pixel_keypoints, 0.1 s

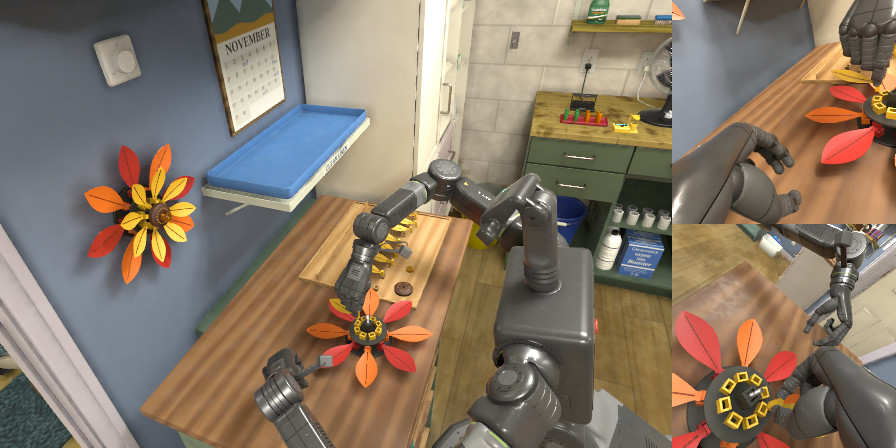R 56 226 1114, 1 81 59, -47 53 -71, 0, tips 15 37 124, 16 57 125, 7 45 63, -10 42 56, -22 41 51. L -83 354 1002, 29 57 77, 46 62 -64, 26, tips 15 -26 124, 24 -68 126, 6 -67 125, -10 -40 66, -21 -39 60. Base. Camera 920, -6 -82 -57

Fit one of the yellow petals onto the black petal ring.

R522578505522626502519633502t501510497i502490496m500500500r500500500l501499501 L444698500469738498459709502t500500500i500500500m500500500r500500500l500500500 B500500500
